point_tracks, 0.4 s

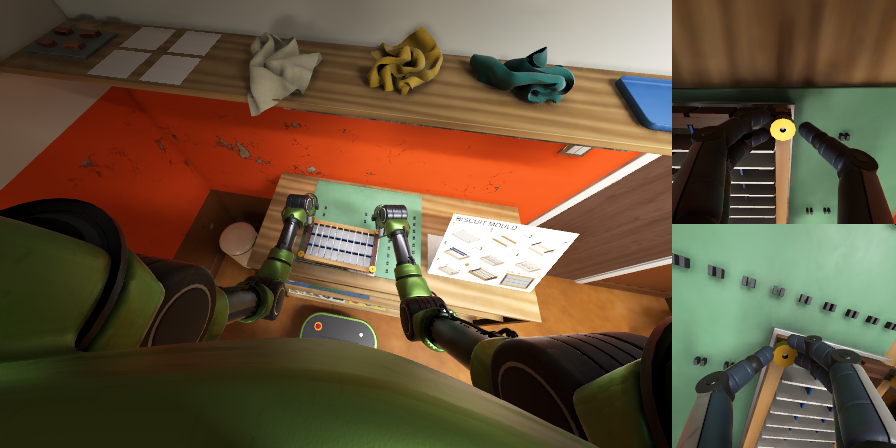R 192 31 1003, 2 54 84, 18 82 -54, 16, tips 0 -19 145, 12 12 146, -12 17 147. L -112 -28 1033, 0 46 89, 29 -85 44, 31, tips 0 25 145, 12 -23 146, -12 -23 147. Base. Camera 1789, 0 -46 -89
0: (382.1, 214.7, 0.902)
1: (376.8, 226.7, 1.013)
2: (379.1, 233.5, 0.994)
3: (0.000, -0.019, 0.145)
4: (0.012, 0.012, 0.146)
5: (-0.012, 0.017, 0.147)
10: (307.9, 203.0, 0.926)
11: (312.6, 212.4, 1.044)
12: (308.9, 221.7, 1.021)
13: (0.000, 0.025, 0.145)
14: (0.012, -0.023, 0.146)
15: (-0.012, -0.023, 0.147)
base: (0.000, 0.000, 0.000)

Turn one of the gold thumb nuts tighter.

0: (381.5, 214.6, 0.896)
1: (375.7, 226.7, 1.007)
2: (379.6, 232.8, 0.990)
3: (0.000, -0.020, 0.145)
4: (0.012, 0.013, 0.146)
5: (-0.012, 0.018, 0.147)
10: (308.0, 203.2, 0.926)
11: (312.7, 212.5, 1.044)
12: (309.0, 221.8, 1.022)
base: (0.000, 0.000, 0.001)
